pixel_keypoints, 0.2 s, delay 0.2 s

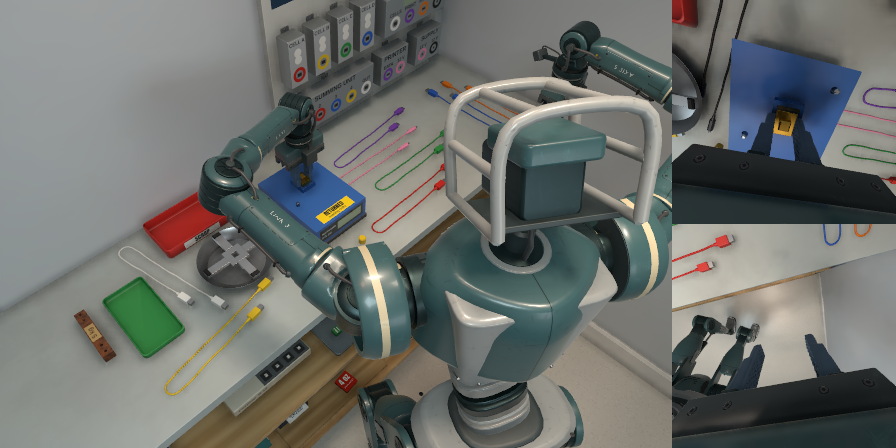R 500 -238 1236, 2 66 75, 73 -52 44, 58. L -82 -113 1293, 2 65 76, 73 -53 43, 25. Base. Camera 1003, -2 -65 -76

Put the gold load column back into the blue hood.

R728281500 L462377503475424505456442500 B500500500
